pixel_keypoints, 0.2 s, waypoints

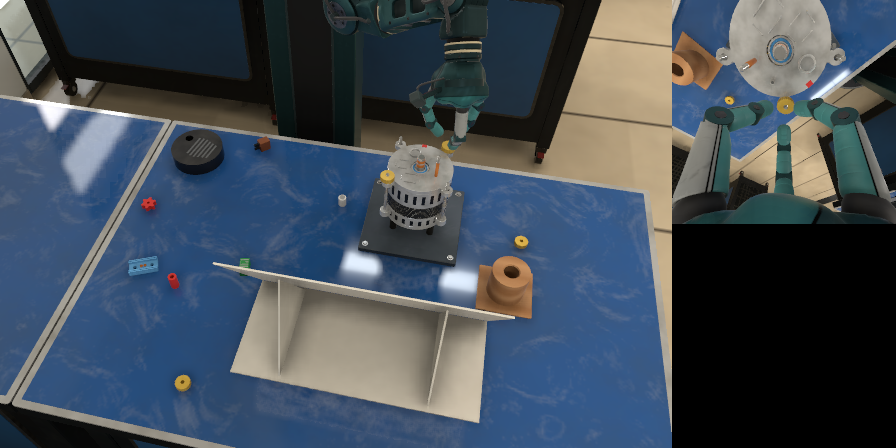R 209 -164 1125, 1 63 78, -4 -77 63, 29, tips 0 -23 152, 19 11 151, -19 11 152. Base. Camera 981, -1 -63 -78

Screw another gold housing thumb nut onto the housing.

R625274481616372481613340485t500498501i503502501m497502501 B500500500
